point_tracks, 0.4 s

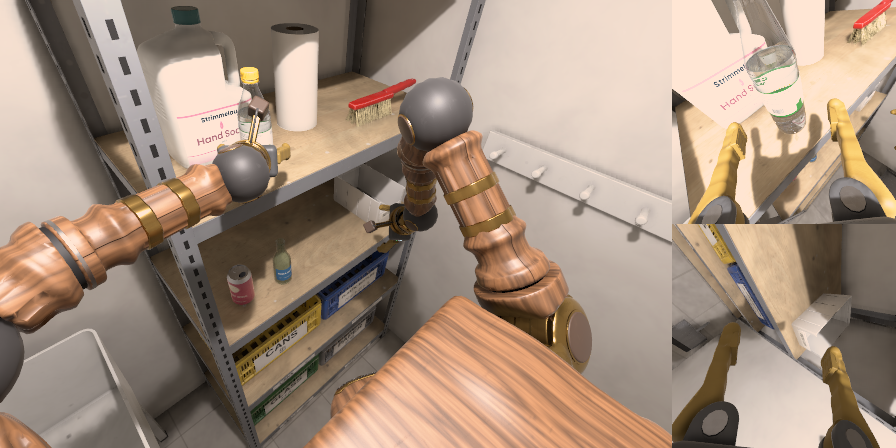R 132 11 910, -23 15 96, 6 -98 17, 100. L -152 -133 617, -15 -33 93, 99 -4 14, 100. Camera 836, 6 -74 -67
0: (401.7, 220.2, 0.794)
1: (382.4, 249.0, 0.900)
2: (384.2, 205.8, 0.920)
10: (247.0, 161.9, 0.505)
11: (285.9, 151.1, 0.626)
12: (220.0, 151.9, 0.609)

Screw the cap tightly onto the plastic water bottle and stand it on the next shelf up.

0: (401.9, 220.2, 0.794)
1: (382.6, 249.0, 0.900)
2: (384.3, 205.8, 0.920)
10: (240.8, 163.8, 0.435)
11: (286.6, 162.4, 0.560)
12: (212.7, 163.8, 0.543)
